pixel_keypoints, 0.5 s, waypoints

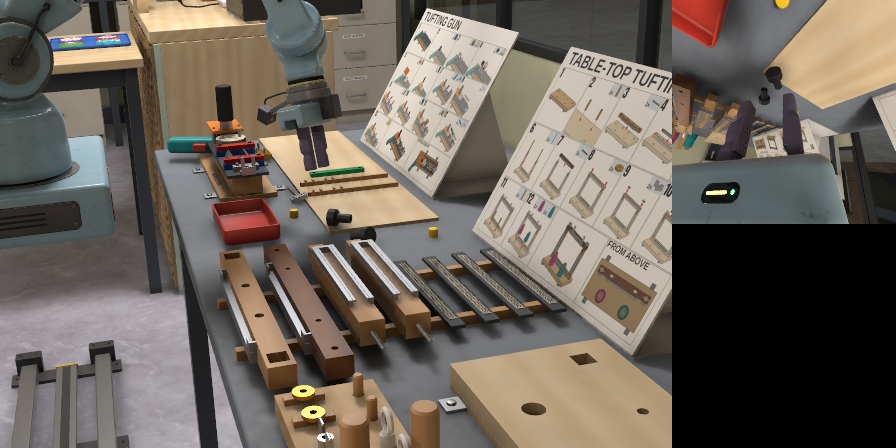R -23 -100 1393, 18 98 10, 41 -17 90, 34. Base. Camera 1218, -4 -94 -33

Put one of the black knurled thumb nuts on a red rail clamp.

R482330499489446494506442492 B500500500
